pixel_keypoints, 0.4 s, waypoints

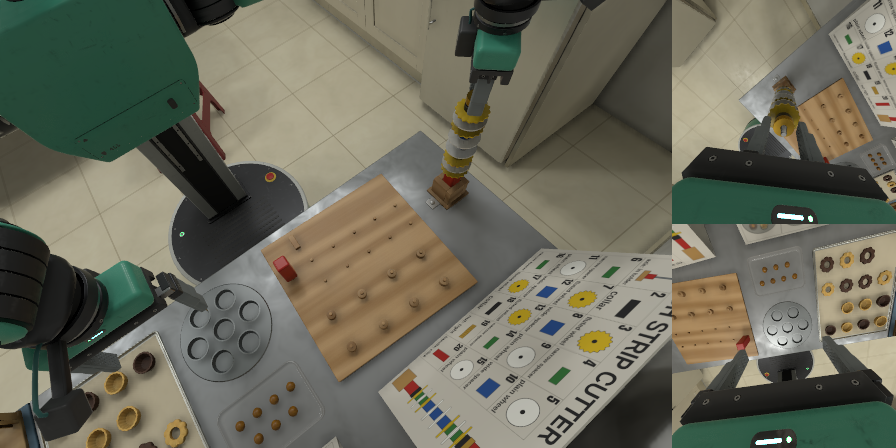R -221 131 427, 12 43 90, -81 56 -16, 110. L 210 -191 522, 12 43 90, -22 89 -39, 38. Camera 1457, -13 -43 -90

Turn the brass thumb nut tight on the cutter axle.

R242629500 L663193499654323499625291501
